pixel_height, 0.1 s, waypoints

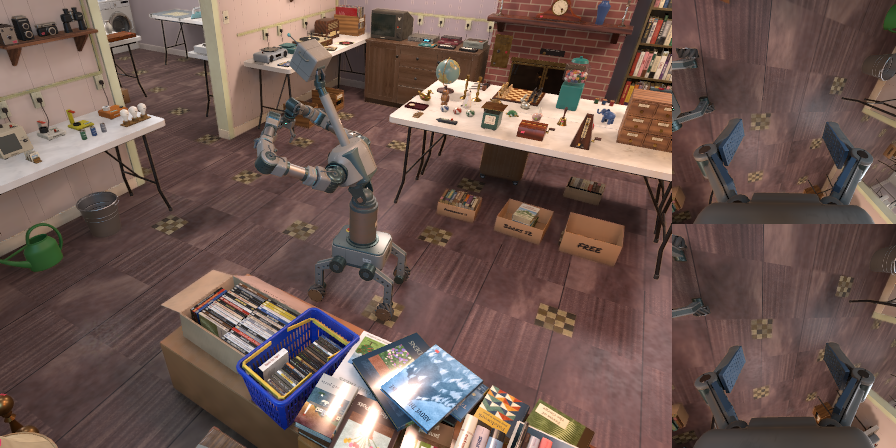R -306 1049 2461, -34 93 13, -86 -36 35, 96. L -390 1050 2259, -33 93 14, -86 -36 36, 96. Base. Camera 1637, 0 56 83, 100 0 0

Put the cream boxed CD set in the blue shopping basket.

R282137588500500500500 L263152588501501500500 B500500500
